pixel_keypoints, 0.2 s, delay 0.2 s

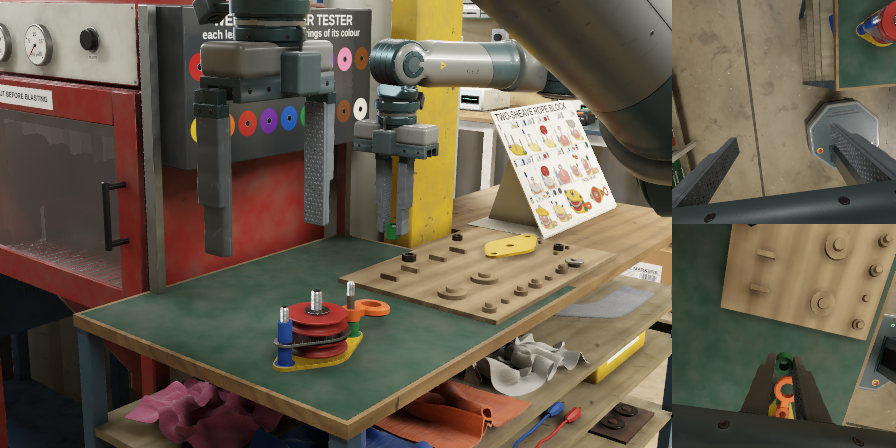R 92 2 1338, -1 97 26, 82 16 -55, 23. L -60 1 763, -1 97 25, 58 -19 79, 128. Base. Camera 474, 2 -97 -25

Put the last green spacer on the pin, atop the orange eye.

R522414413511531413530537416 L434305499482479500379526500 B500500500
